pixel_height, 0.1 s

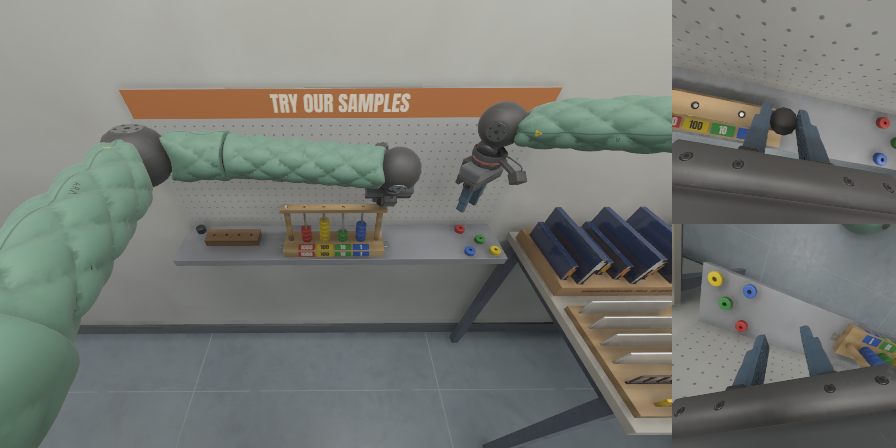R 336 454 539, 0 100 0, -82 0 -57, 38. L 125 477 591, 0 82 58, 100 0 0, 29. Base. Head 0 44. Camera 670, 0 70 72, 100 0 0

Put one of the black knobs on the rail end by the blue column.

R467202216 L381198188500500500494 B500500500 E501500
